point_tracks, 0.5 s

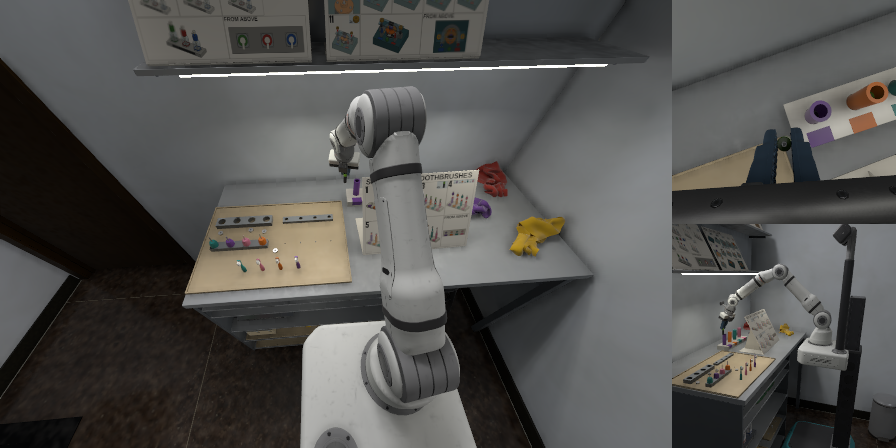R 39 -216 926, 8 24 97, 98 14 -11, 13. Base. Camera 759, 0 -63 -77
0: (343.3, 155.2, 0.810)
1: (340.6, 170.3, 0.928)
2: (348.4, 171.2, 0.924)
base: (0.000, 0.000, 0.000)

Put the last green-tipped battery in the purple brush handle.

0: (357.2, 151.4, 0.827)
1: (354.9, 166.8, 0.944)
2: (359.6, 167.4, 0.941)
